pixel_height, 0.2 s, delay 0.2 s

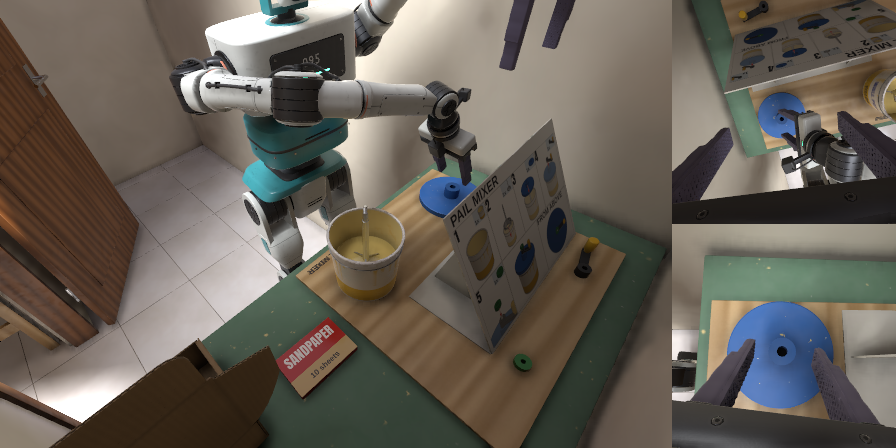R 275 552 733, 34 91 25, 60 0 -80, 70. L 330 223 640, 0 100 0, -78 0 -62, 128. Camera 657, -5 70 71, 100 7 0

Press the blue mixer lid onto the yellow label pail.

R452179078500500500500 L530049433
